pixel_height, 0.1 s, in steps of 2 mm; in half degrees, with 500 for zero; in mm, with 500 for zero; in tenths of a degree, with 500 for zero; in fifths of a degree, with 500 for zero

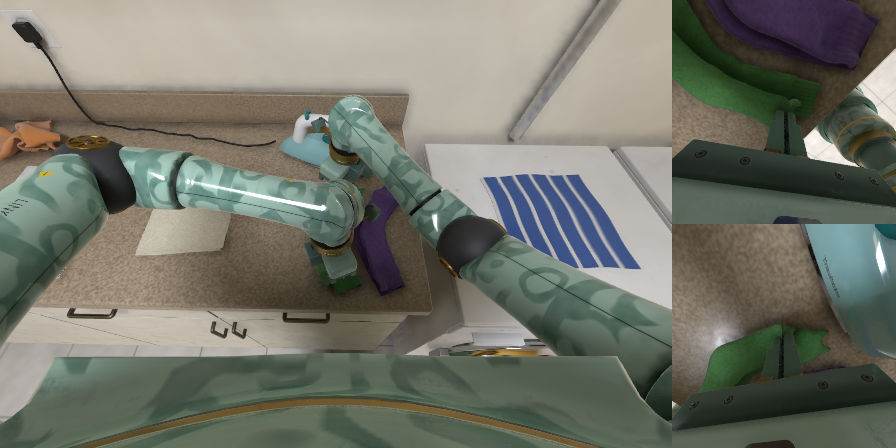R 3 511 425, -12 99 9, 57 0 82, 3. L -7 512 213, 0 100 1, 37 1 -93, 3. Base. Head 0 58. Camera 1459, 0 85 53, 100 0 0

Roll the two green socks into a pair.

R341191467500500500497 L337268467500500500497 B500500500
